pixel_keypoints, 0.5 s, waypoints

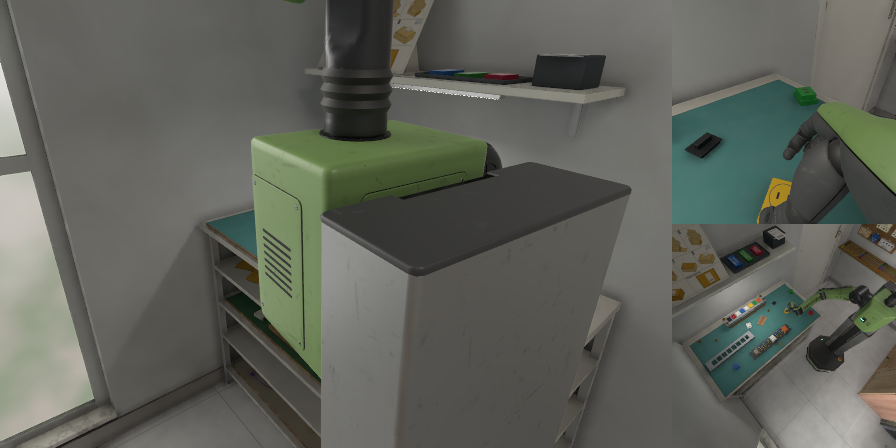R 323 155 1139, 17 57 80, 96 10 -27, 38, tips 15 11 124, 15 83 126, 7 43 74, -10 40 66. Base. Camera 1483, 1 -92 -40

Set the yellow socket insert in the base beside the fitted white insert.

R621568512605600510630606509t501500500i500500499m500500500r500500499 B500500500
